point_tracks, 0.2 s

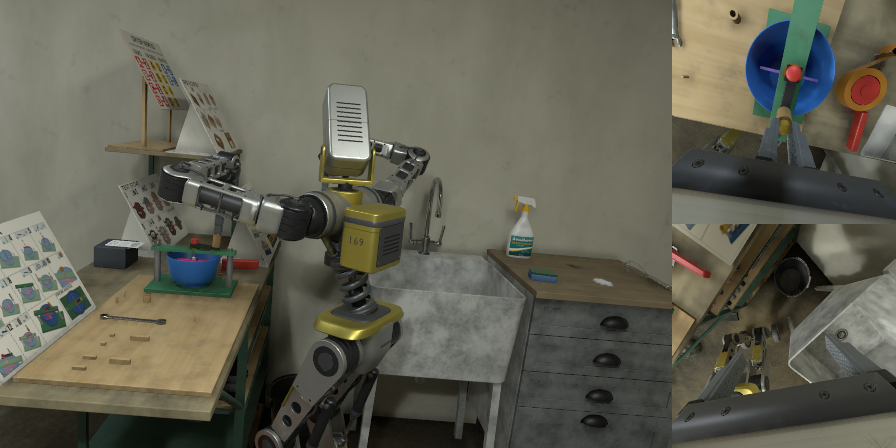R -7 -107 1934, -9 98 20, 56 -12 82, 110. L -364 15 1623, -17 96 20, -3 -21 98, 15. Base. Camera 580, 9 -98 -20
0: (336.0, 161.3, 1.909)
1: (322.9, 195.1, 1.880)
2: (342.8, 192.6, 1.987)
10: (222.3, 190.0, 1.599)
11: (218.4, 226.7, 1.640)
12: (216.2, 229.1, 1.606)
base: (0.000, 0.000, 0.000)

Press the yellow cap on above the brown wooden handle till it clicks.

0: (335.9, 161.3, 1.910)
1: (322.8, 195.1, 1.880)
2: (342.7, 192.6, 1.987)
10: (221.8, 192.5, 1.601)
11: (217.4, 229.7, 1.634)
12: (216.2, 231.1, 1.615)
